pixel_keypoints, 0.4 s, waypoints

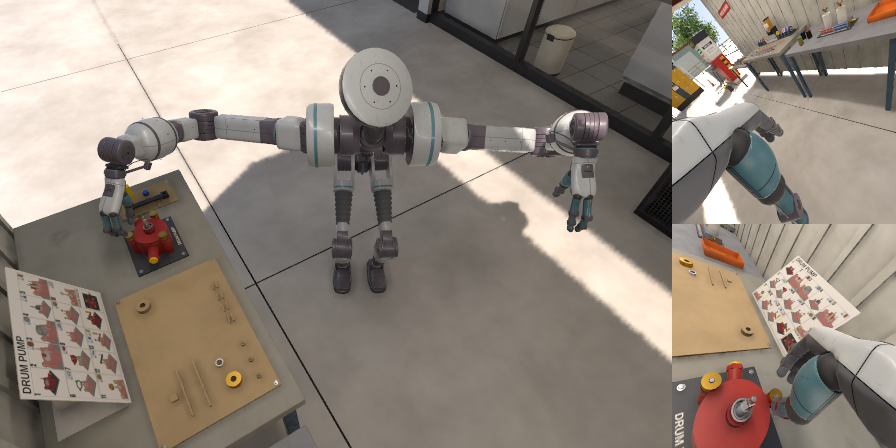R -708 6 1447, -1 69 72, -25 70 -67, 33, tips 21 32 153, 33 85 154, 9 85 154. L 707 -46 1326, 0 66 75, -2 -75 66, 119, tips 21 14 152, 30 -130 154, 6 -130 154. Base. Camera 1230, 0 -66 -75

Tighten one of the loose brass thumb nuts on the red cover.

R279429449296462455290482448t500499500i500499501m500501501 L743434500 B500500500
